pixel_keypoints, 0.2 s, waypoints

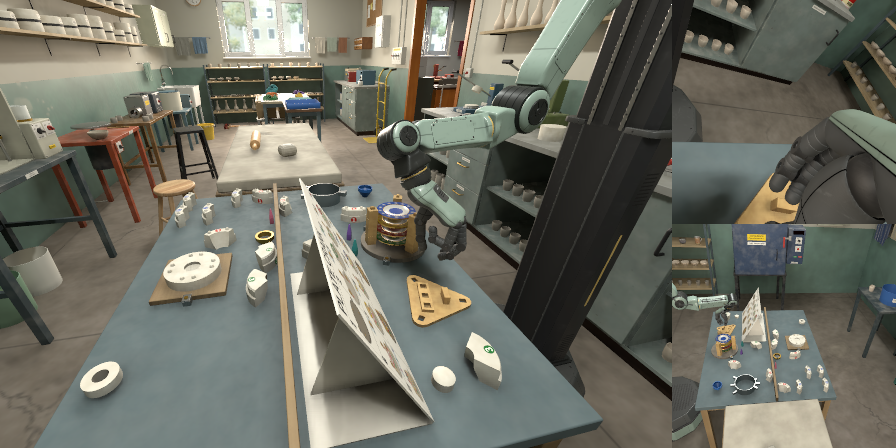R 228 55 706, -7 86 50, 88 29 -38, 28, tips 19 33 148, 31 80 150, 8 79 150, -13 48 79. Base. Camera 501, -1 -88 -48

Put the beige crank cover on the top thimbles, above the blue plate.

R621485461597552456615558471t500502500i500499500m500499500r500500500 B500500500
